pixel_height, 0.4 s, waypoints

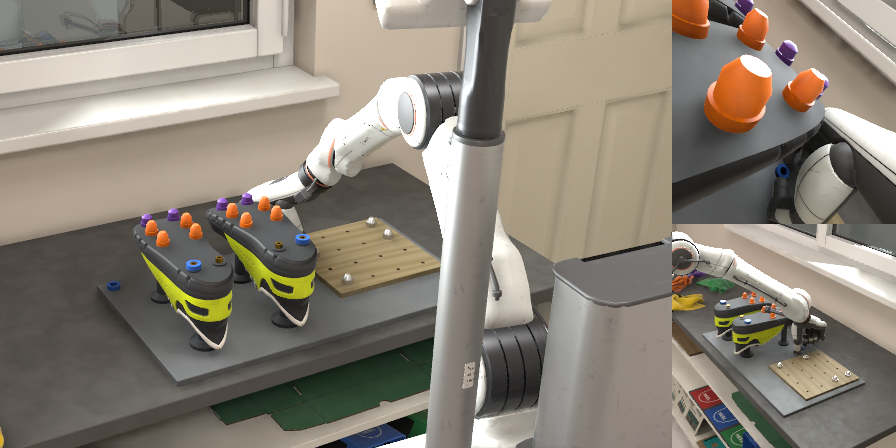R -95 971 1835, -4 100 1, -88 -4 48, 13, tips 24 42 154, 25 91 156, 9 62 105, -14 57 94, -31 55 85. Base. Camera 981, 2 44 90, 100 -4 0

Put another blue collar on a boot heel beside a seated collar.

R264261009500500500495t501501500i500499500m500501500r500500500l500500500
